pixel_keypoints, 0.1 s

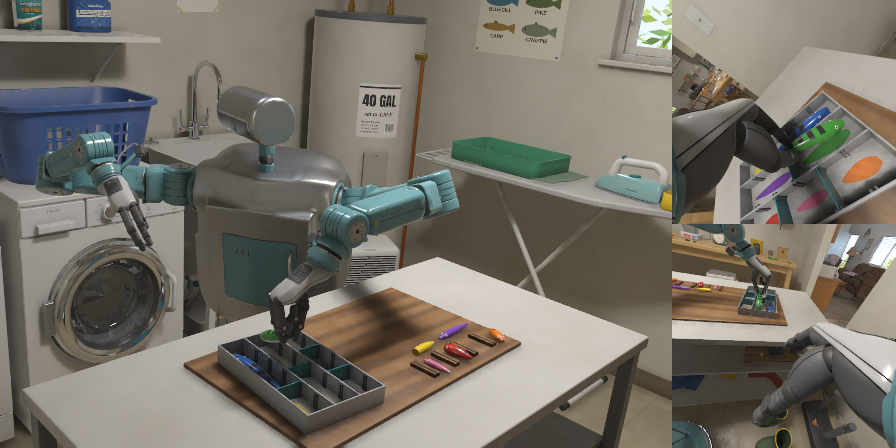R -416 20 1543, 39 83 40, 27 32 -91, 96, tips 15 -12 123, 21 106 124, 4 106 125. L -87 201 1272, -6 95 29, 76 -15 64, 1, tips 15 -33 124, 16 -55 126, 6 -44 63. Base. Camera 674, 7 -95 -31

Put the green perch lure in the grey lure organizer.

R282443500 L455586503454676503447679505t501492498i502509497m500500500 B500500500
